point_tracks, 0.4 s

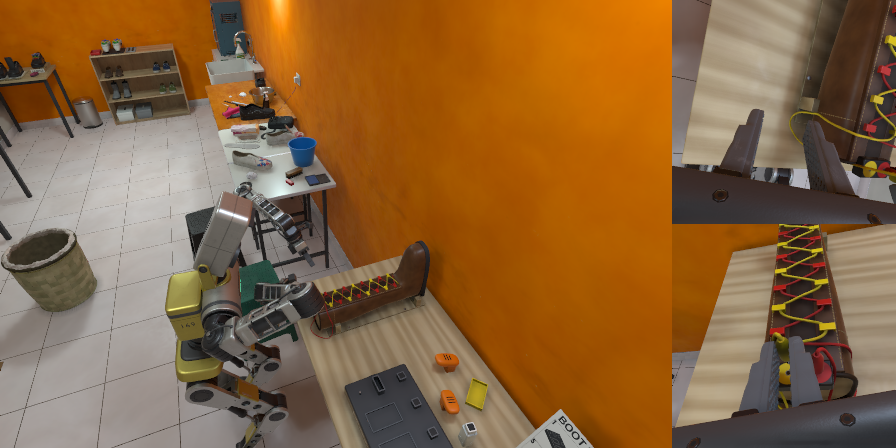R -95 265 1432, 77 13 63, 48 53 -70, 11. L -109 160 1578, 46 79 40, 33 26 -91, 36. Base. Camera 1286, -1 -79 -61
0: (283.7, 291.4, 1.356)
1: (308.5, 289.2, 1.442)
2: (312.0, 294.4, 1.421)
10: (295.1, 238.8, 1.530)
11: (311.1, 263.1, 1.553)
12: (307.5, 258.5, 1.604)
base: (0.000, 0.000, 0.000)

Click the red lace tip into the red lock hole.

0: (283.1, 293.6, 1.367)
1: (308.4, 292.2, 1.449)
2: (310.6, 295.6, 1.435)
10: (295.1, 238.9, 1.530)
11: (311.1, 263.2, 1.553)
12: (307.6, 258.5, 1.604)
